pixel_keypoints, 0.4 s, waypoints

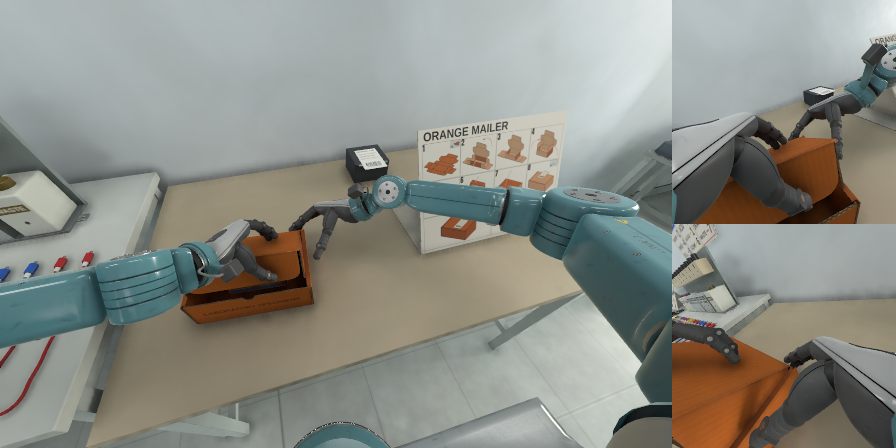R -71 39 555, -61 79 2, -55 -44 71, 96, tips 15 -12 123, 21 106 124, 4 106 125. L -128 60 474, 50 43 75, 18 80 -57, 78, tips 14 -1 124, 21 -92 126, 4 -95 125. Base. Head -14 47. Camera 513, 0 -68 -73

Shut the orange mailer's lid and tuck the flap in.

R500462500t500500500i500500500m500500500 L385526507437587522436530499t501496501i500501500m499507500 B500500500 E499500
